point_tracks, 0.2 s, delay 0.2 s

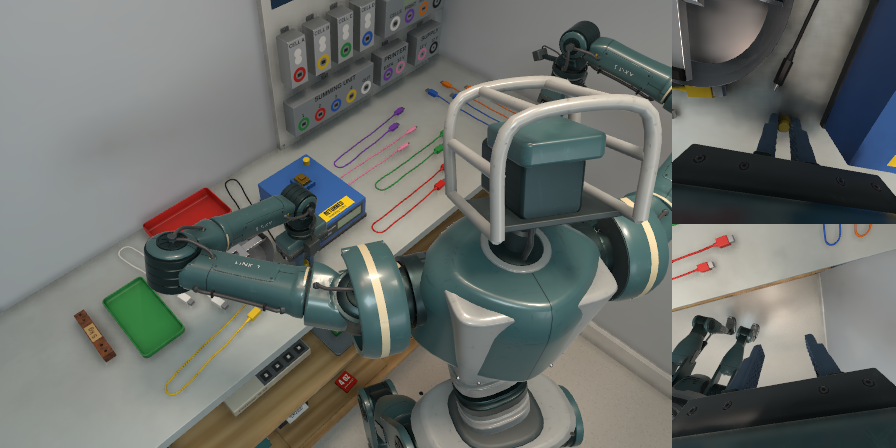R 500 -238 1236, 2 66 75, 73 -52 44, 58. L -73 89 1229, 2 65 76, 73 -53 43, 17. Base. Camera 1003, -2 -65 -76
0: (565.2, 76.5, 1.146)
1: (539.9, 128.3, 1.219)
2: (558.4, 113.8, 1.253)
10: (300.0, 228.4, 1.138)
11: (309.7, 257.1, 1.237)
12: (297.7, 266.0, 1.221)
base: (0.000, 0.000, 0.000)

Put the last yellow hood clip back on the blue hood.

10: (297.0, 197.5, 1.101)
11: (304.4, 231.6, 1.197)
12: (297.6, 236.4, 1.188)
